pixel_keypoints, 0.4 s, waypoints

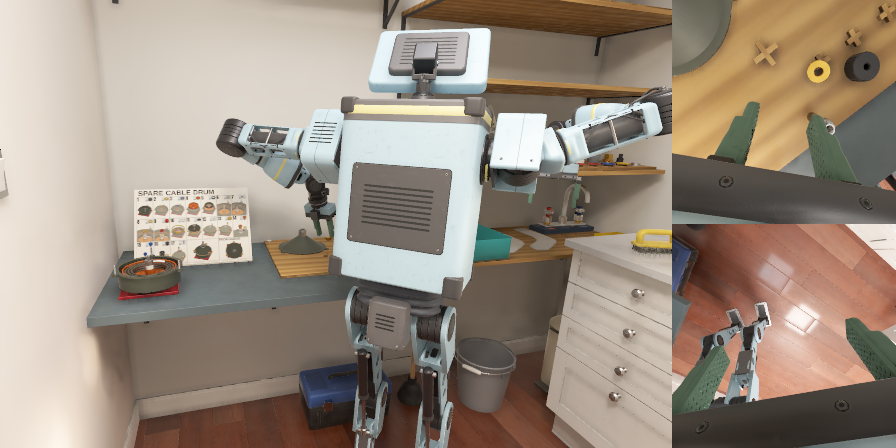R 669 -70 1297, -3 97 25, 90 13 -41, 110. L -40 33 1565, 18 87 47, 84 11 -52, 46. Base. Camera 1359, 3 -97 -25

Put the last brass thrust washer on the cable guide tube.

R719407500 L498491514513531518497529516 B500500500
